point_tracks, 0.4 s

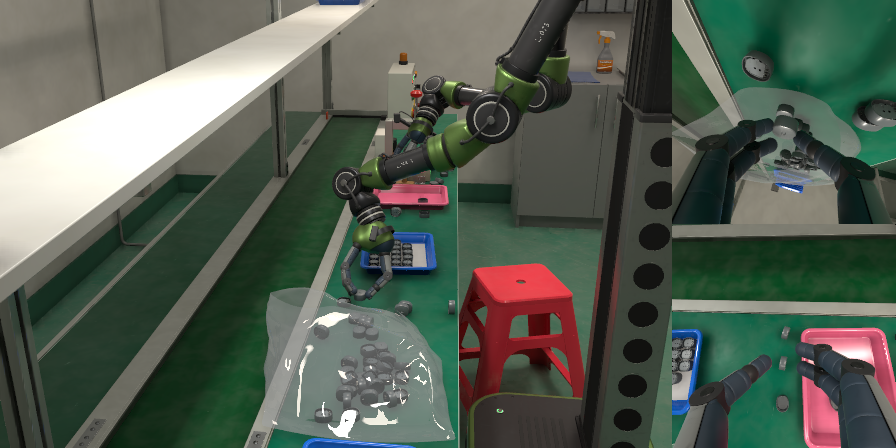R 174 -168 2099, -51 80 32, 2 -36 93, 26, tips 0 -22 145, 12 21 147, -12 21 147. L 53 139 1561, -24 94 -24, 97 22 -10, 18, tips 0 19 145, 12 -19 147, -12 -14 146. Base. Camera 749, -2 -93 -36
0: (419.3, 128.3, 2.061)
1: (396.6, 166.1, 2.078)
2: (395.7, 161.6, 2.120)
3: (0.000, -0.022, 0.145)
4: (0.012, 0.021, 0.147)
5: (-0.012, 0.021, 0.147)
10: (373.1, 235.2, 1.589)
11: (368.9, 291.0, 1.559)
12: (351.2, 286.8, 1.563)
13: (0.000, 0.019, 0.145)
14: (0.012, -0.019, 0.147)
15: (-0.012, -0.014, 0.146)
base: (0.000, 0.000, 0.000)

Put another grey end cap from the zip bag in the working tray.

0: (419.1, 128.4, 2.061)
1: (396.4, 166.3, 2.078)
2: (395.5, 161.6, 2.121)
4: (0.012, 0.021, 0.146)
5: (-0.012, 0.021, 0.146)
10: (372.7, 229.6, 1.586)
11: (364.7, 284.5, 1.555)
12: (354.6, 282.1, 1.558)
13: (0.000, 0.016, 0.144)
14: (0.012, -0.014, 0.145)
15: (-0.012, -0.014, 0.145)
